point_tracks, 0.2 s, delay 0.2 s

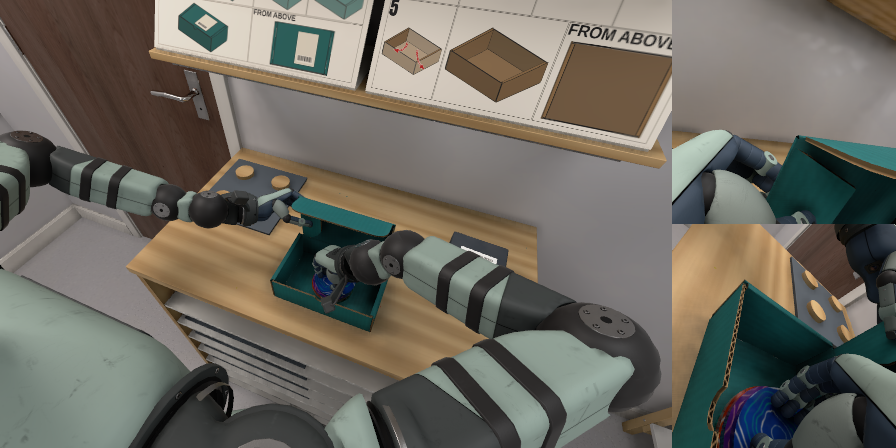R -16 119 698, -3 65 76, -59 -62 51, 26, tips 13 23 103, 17 61 105, 4 62 105, -10 65 102. L -50 -14 688, 87 49 6, -35 70 -63, 9, tips 12 -23 102, 17 -43 104, 4 -44 103, -11 -45 102. Base. Camera 645, 2 -66 -75
0: (328.1, 245.4, 0.607)
1: (333.8, 287.4, 0.686)
2: (321.1, 271.8, 0.710)
3: (0.013, 0.023, 0.103)
4: (0.017, 0.061, 0.105)
5: (0.004, 0.062, 0.105)
6: (-0.010, 0.065, 0.102)
10: (260.2, 187.2, 0.681)
11: (308.3, 221.0, 0.679)
12: (313.8, 211.6, 0.697)
13: (0.012, -0.023, 0.102)
14: (0.017, -0.043, 0.104)
15: (0.004, -0.044, 0.103)
16: (-0.011, -0.045, 0.102)
base: (0.000, 0.000, 0.000)

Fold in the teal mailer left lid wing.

0: (329.0, 249.9, 0.613)
1: (336.3, 293.0, 0.689)
2: (321.4, 275.0, 0.718)
3: (0.012, 0.017, 0.104)
4: (0.017, 0.063, 0.106)
5: (0.003, 0.063, 0.105)
10: (251.0, 186.7, 0.680)
11: (295.2, 227.1, 0.666)
12: (308.6, 205.1, 0.708)
13: (0.013, -0.004, 0.104)
14: (0.017, -0.071, 0.104)
15: (0.004, -0.069, 0.104)
16: (-0.010, -0.066, 0.102)
